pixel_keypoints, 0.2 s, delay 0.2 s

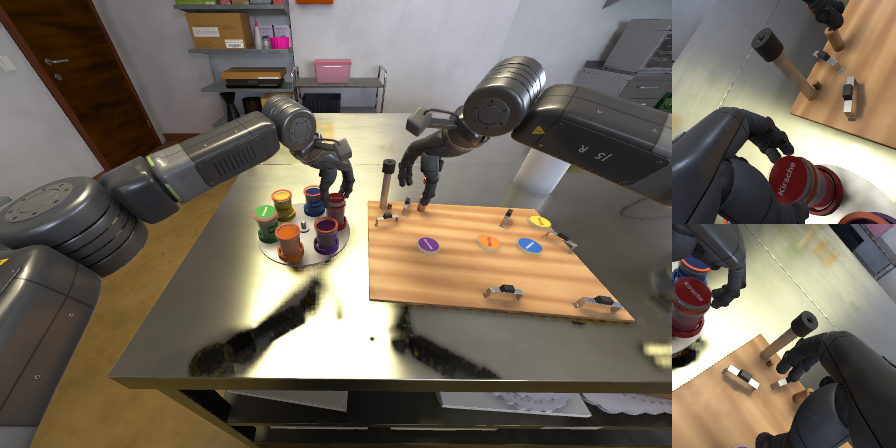R 167 -73 497, 0 76 65, -26 -63 73, 61, tips 15 9 124, 24 84 125, 6 85 125, -10 40 66, -21 39 59. L 0 -65 571, 0 76 65, -64 50 -59, 46, tips 15 -16 124, 24 -76 125, 6 -77 125, -11 -43 56, -22 -41 51. Base. Head 0 30. Camera 415, 0 -76 -65

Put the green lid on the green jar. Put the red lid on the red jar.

R592361500589464495567432504t500500500i500500500m500500500r500500500l500500500 L499392510492470517505455501t501482497i499509498m500509498r500500500l501501501 B500500500 E500499
